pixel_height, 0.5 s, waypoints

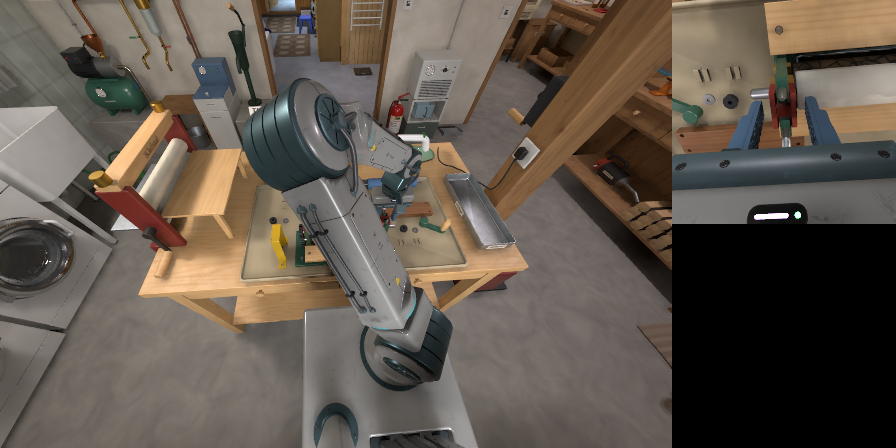R 158 567 437, -1 100 0, -100 -1 -8, 42. Base. Camera 741, 0 81 59, 100 0 0

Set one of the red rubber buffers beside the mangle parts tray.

R384218165500500500460 B500500500
